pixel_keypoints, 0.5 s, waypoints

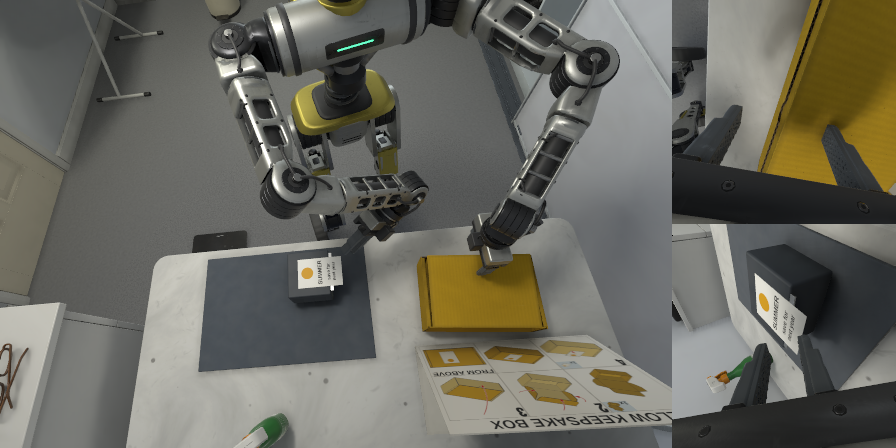R 35 60 817, -63 67 40, 55 1 84, 28. L 345 73 807, 8 40 91, 7 91 -40, 80. Base. Camera 910, -8 -40 -91

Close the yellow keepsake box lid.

R546486500508535501518534501 L654518528642571527633518522 B500500500
